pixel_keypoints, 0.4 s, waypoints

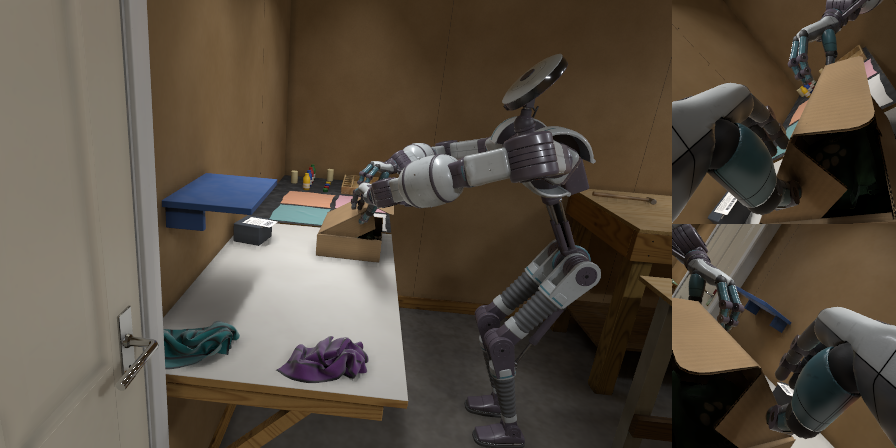R 128 -144 1946, -54 82 -21, -48 -50 -72, 33, tips 21 25 153, 29 79 155, 6 78 155. L 87 -40 1696, -32 64 70, 16 76 -63, 45, tips 22 -26 153, 30 -91 154, 6 -92 155. Base. Camera 1509, 7 -95 -32

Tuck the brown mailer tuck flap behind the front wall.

R547402492533441494528433500t500500500i500490500m500490500 L531438507523489493521470504t500502500i500502499m500501500 B500500500
